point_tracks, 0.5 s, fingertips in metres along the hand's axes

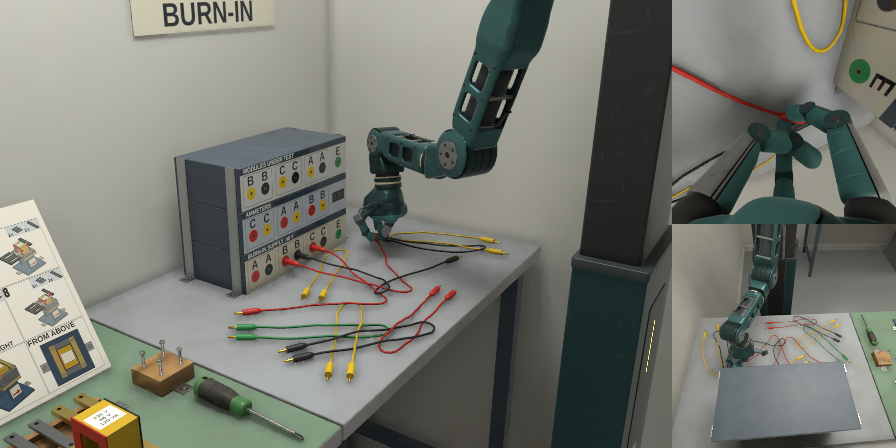R 97 33 1581, -12 70 71, -27 -71 65, 19, tips 0 30 106, 10 6 150, -10 6 150. Base. Camera 1441, -1 -94 -34
0: (385.5, 200.4, 1.496)
1: (378.9, 243.2, 1.568)
2: (373.8, 231.2, 1.594)
3 thumb: (0.000, 0.030, 0.106)
4 index: (0.010, 0.006, 0.150)
5 middle: (-0.010, 0.006, 0.150)
base: (0.000, 0.000, 0.000)

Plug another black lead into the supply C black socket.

0: (385.4, 206.8, 1.503)
1: (378.3, 249.3, 1.574)
2: (372.4, 237.2, 1.600)
4 index: (-0.011, -0.006, 0.134)
5 middle: (0.010, -0.006, 0.134)
